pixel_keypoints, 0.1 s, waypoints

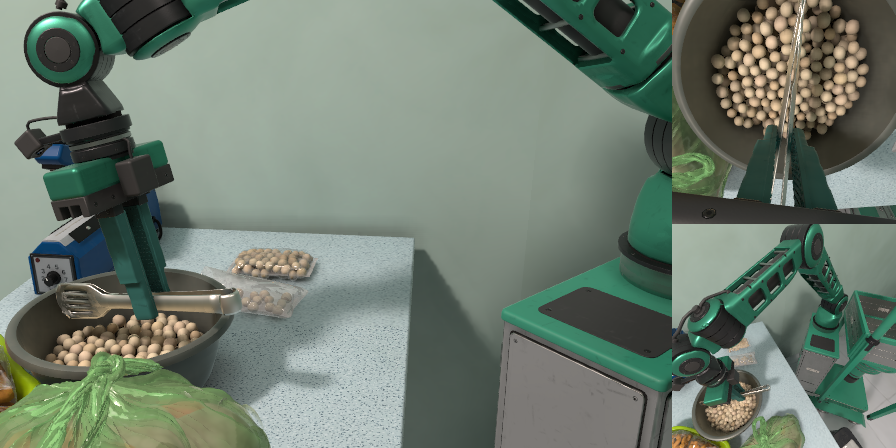R -200 86 720, 23 94 25, 42 -32 85, 16. Camera 439, -1 -94 -35

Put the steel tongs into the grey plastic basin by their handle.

R286485509311647513327631504
